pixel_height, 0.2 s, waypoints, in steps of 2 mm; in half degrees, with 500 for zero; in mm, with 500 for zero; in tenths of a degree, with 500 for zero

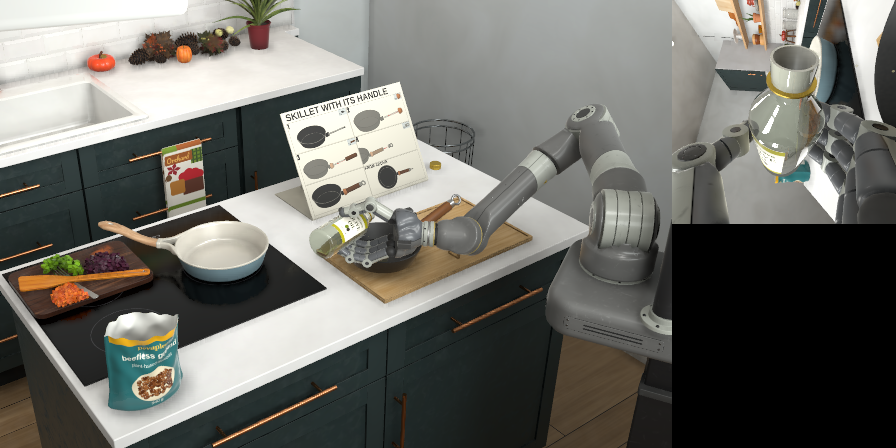R 29 1041 1810, -99 0 11, 0 100 0, 64, tips 0 -44 176, 30 39 178, 0 43 178, -30 43 178. Base. Camera 2099, 0 49 87, 100 0 0

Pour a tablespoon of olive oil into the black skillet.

R347228529502500498486t500523495i500490499m500484497r500486498 B500500499
